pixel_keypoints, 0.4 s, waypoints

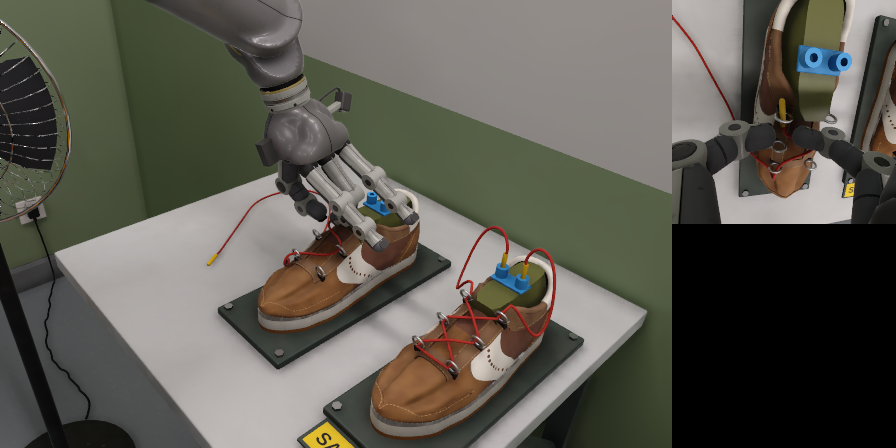R -9 -7 828, 29 82 49, 68 18 -71, 15, tips 0 -20 158, 30 125 157, 0 18 160, -30 124 158. Camera 551, 3 -84 -54

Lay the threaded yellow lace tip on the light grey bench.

R468356534496469515513468508t500500500i500500500m500500500r500500500
